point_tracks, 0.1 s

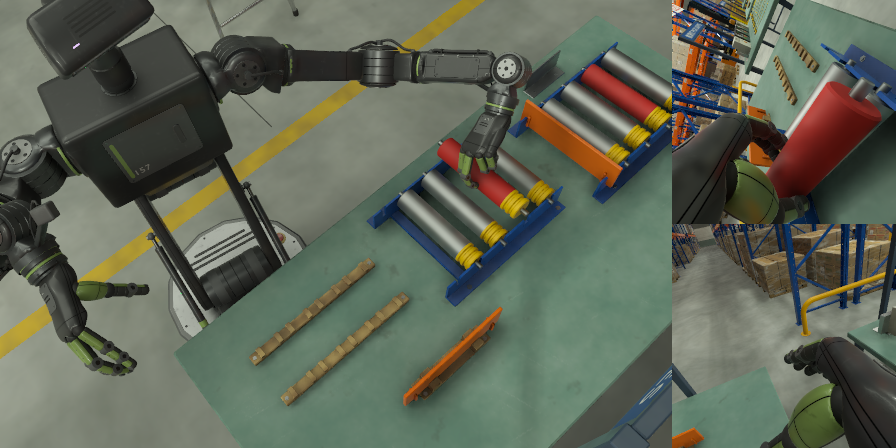R -295 149 878, 80 32 50, 0 84 -54, 96, tips 15 -12 123, 21 106 124, 4 106 125, -13 107 122, -28 104 102. L 312 -105 1282, 27 77 58, 77 -53 34, 43, tips 18 -19 125, 25 -76 125, 8 -76 125, -10 -43 56, -22 -42 51. Base. Camera 1240, -9 -46 -88
0: (47.8, 303.8, 0.818)
1: (140.3, 289.1, 0.910)
2: (125.6, 363.3, 0.847)
3: (0.015, -0.012, 0.123)
4: (0.021, 0.106, 0.124)
5: (0.004, 0.106, 0.125)
6: (-0.013, 0.107, 0.122)
7: (-0.028, 0.104, 0.102)
10: (473.8, 125.5, 1.212)
11: (491.3, 166.5, 1.293)
12: (471.2, 181.4, 1.271)
13: (0.018, -0.019, 0.125)
14: (0.025, -0.076, 0.125)
15: (0.008, -0.076, 0.125)
16: (-0.010, -0.043, 0.056)
17: (-0.022, -0.042, 0.051)
base: (0.000, 0.000, 0.000)

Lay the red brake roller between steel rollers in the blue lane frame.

0: (47.2, 304.0, 0.818)
1: (139.8, 289.2, 0.909)
2: (125.1, 363.4, 0.847)
10: (481.0, 122.6, 1.225)
11: (495.7, 164.8, 1.304)
12: (480.6, 176.0, 1.288)
13: (0.022, -0.069, 0.101)
14: (0.021, -0.049, 0.118)
15: (0.006, -0.051, 0.116)
16: (-0.011, -0.043, 0.055)
17: (-0.022, -0.042, 0.050)
